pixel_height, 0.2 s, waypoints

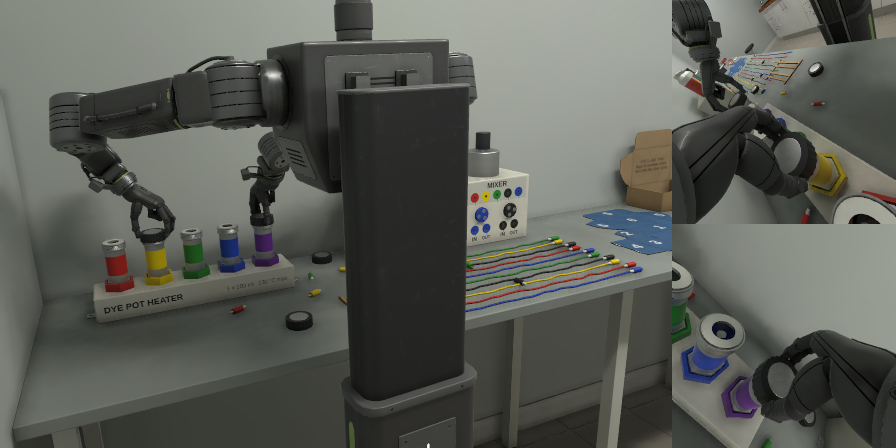R -202 346 1351, 0 100 0, -48 0 88, 52, tips 12 7 104, 19 72 105, 5 72 105, -8 36 47, -18 35 43. L -445 348 1251, 0 100 0, -100 0 -6, 52, tips 13 -7 105, 20 -72 105, 5 -72 105, -8 -35 48, -18 -35 43. Base. Camera 528, -1 27 96, 100 4 0

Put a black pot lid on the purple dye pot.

R261216181500497500485t502511500i499494500m500496500r500500500l500500500 L151232180500496500485t501489500i499506500m500504500r500500500l500500500
